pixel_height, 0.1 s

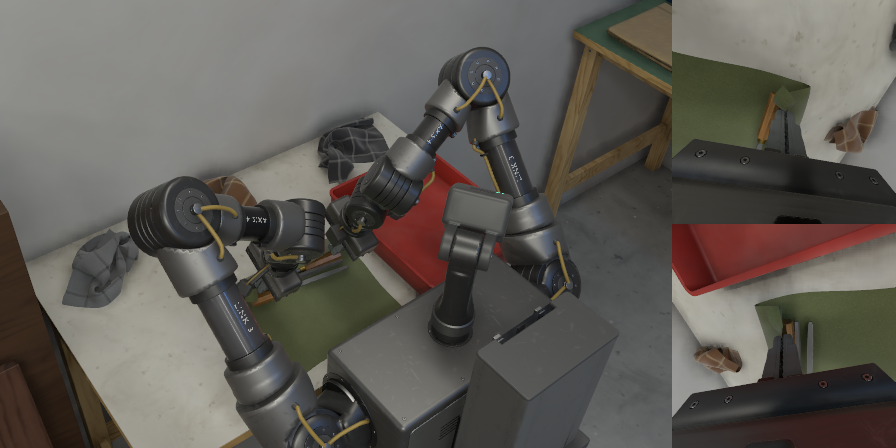R 38 1160 1148, -26 90 35, 54 44 -72, 2. L -100 1160 1045, -26 90 35, -54 -44 72, 2. Base. Camera 1212, 2 69 72, 100 -3 0

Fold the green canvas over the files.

R337249050494500496498 L264287050494500496498 B500500500
